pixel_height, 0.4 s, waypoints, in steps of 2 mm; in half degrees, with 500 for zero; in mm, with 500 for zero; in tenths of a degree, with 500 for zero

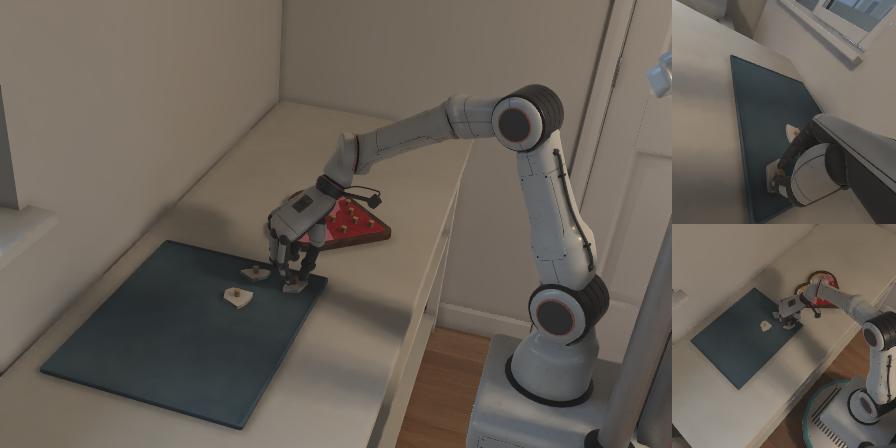R -15 957 1410, 0 100 0, -86 -1 -52, 0, tips 21 52 176, 23 83 178, 9 62 101, -14 57 90, -30 56 81. Base. Camera 1775, 4 50 86, 100 -7 0

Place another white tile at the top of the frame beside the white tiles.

R296260427500500500501t501505498i501495498m500500493r500501494l500502495 B500500500
